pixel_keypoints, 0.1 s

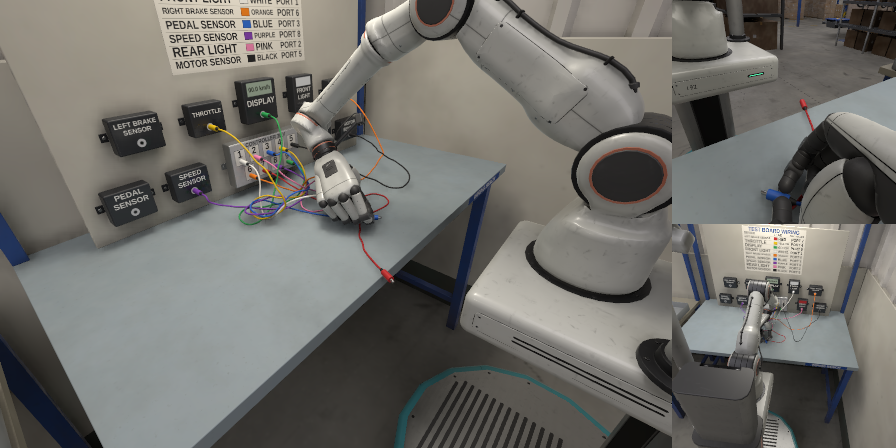R 88 -11 828, 54 73 43, -2 52 -86, 0, tips 24 50 155, 26 77 157, 9 62 97, -14 58 87, -31 57 78. Base. Camera 422, -2 -86 -52

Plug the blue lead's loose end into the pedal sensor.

R509437501t501508497i502491496m500500496r500501496l500501497 B500500500
